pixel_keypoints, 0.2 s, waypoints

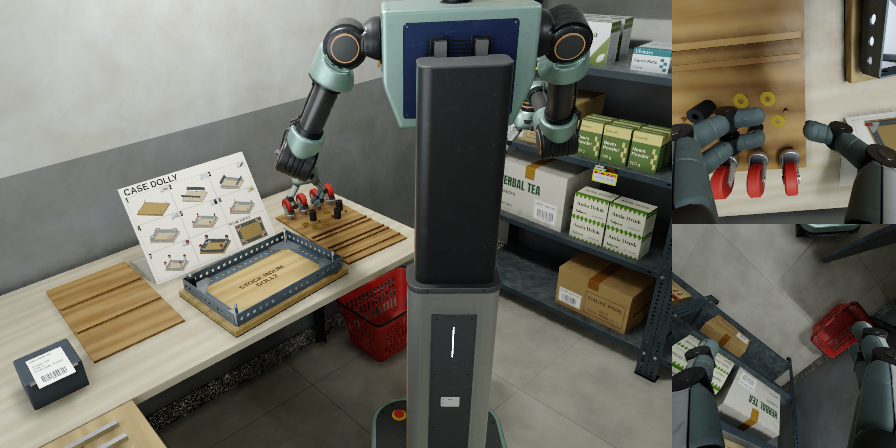R 610 -224 1825, 5 89 46, -100 2 8, 126, tips 0 -75 146, 12 74 147, -12 74 147. L -93 -57 1861, 5 88 47, -88 27 -40, 33, tips 0 25 130, 12 -24 130, -12 -24 130. Base. Camera 895, -6 -89 -46

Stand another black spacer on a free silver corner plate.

R688340501708393501662396501t500500500i500500500m500500500 L466423502464476503475472501t500500500i500500500m500500500 B516545469
